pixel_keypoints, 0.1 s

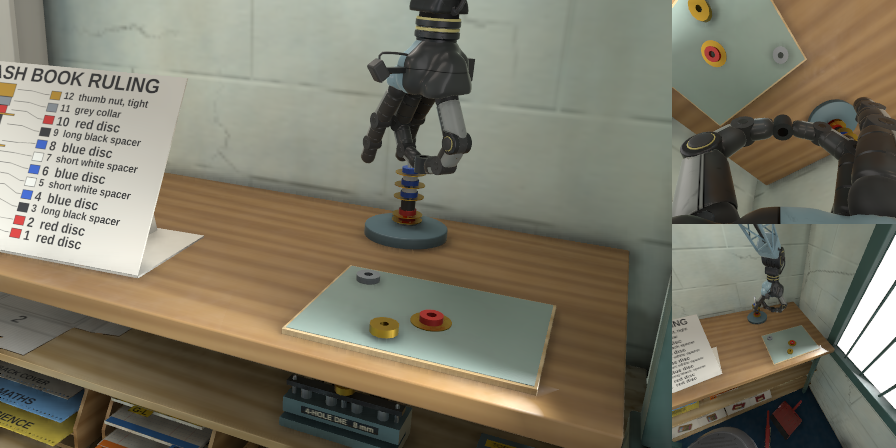R 123 -80 947, -6 94 35, -47 -34 82, 19, tips 0 -24 157, 30 99 175, 0 19 159, -30 96 176. Base. Camera 385, 5 -95 -32

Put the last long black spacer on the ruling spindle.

R593258547589384553579378538t500504498i500500500m500494497r500500500 B500500500
